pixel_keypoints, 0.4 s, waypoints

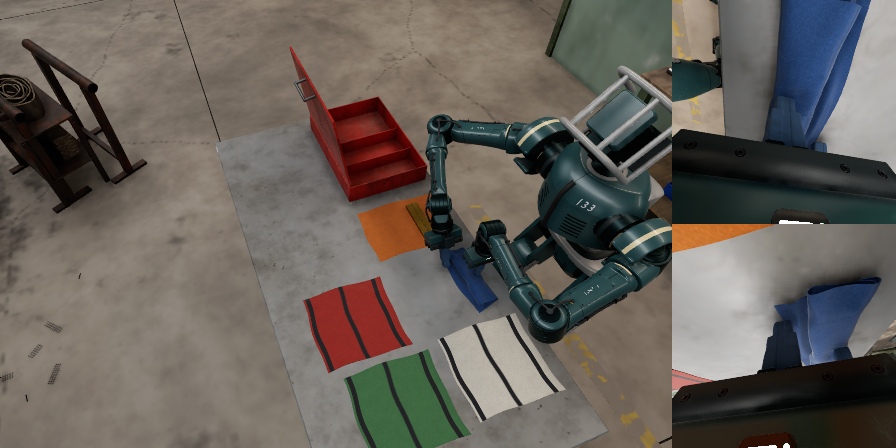R 359 127 1552, 18 89 42, 94 -28 18, 0. L 449 150 1510, 3 62 78, -95 27 -18, 0. Base. Camera 1319, -3 -62 -78

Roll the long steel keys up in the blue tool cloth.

R605510503603560503612556504 L647537502 B500500500
